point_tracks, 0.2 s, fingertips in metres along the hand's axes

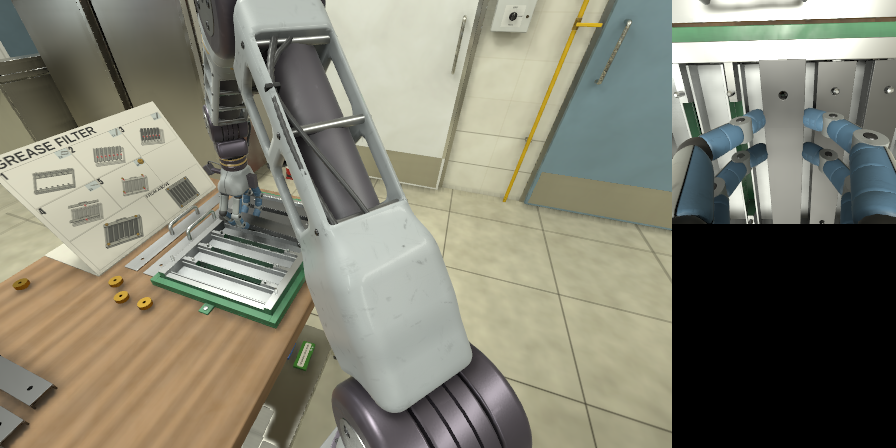R -238 -18 793, -3 78 63, 35 -58 74, 30, tips 19 -23 146, 18 24 146, -18 24 146, -18 -23 146. Base. Camera 535, 0 -79 -62
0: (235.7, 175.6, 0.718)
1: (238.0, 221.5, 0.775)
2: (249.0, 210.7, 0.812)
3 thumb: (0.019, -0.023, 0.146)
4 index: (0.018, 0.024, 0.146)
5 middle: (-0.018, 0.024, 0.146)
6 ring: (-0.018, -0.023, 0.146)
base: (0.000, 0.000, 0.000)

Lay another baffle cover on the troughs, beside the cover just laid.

0: (236.8, 177.0, 0.719)
1: (240.8, 221.2, 0.781)
2: (248.5, 213.5, 0.808)
3 thumb: (0.019, -0.009, 0.140)
4 index: (0.018, 0.001, 0.138)
5 middle: (-0.018, 0.001, 0.138)
6 ring: (-0.018, -0.001, 0.138)
